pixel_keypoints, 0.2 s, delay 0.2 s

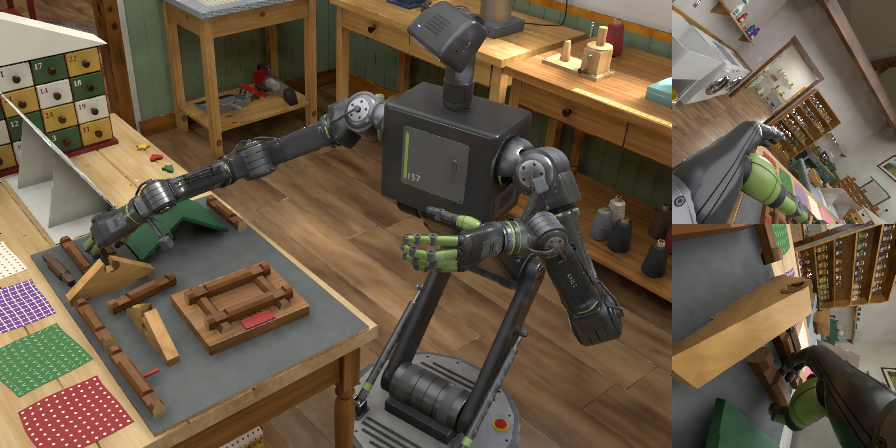R -554 59 1785, -37 38 85, -81 31 -50, 39, tips 15 20 124, 24 74 126, 7 74 125, -10 40 66, -21 39 60. L 147 4 1267, -91 -25 33, 42 -45 79, 96, tips 15 12 123, 21 -106 124, 4 -106 125, -13 -107 122, -28 -104 102. Base. Camera 1049, 0 -84 -54

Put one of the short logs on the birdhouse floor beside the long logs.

R278509501285531502259544500t500500500i500501500m500500500r500500500l500500500 L652529500594480500572526500 B500500500
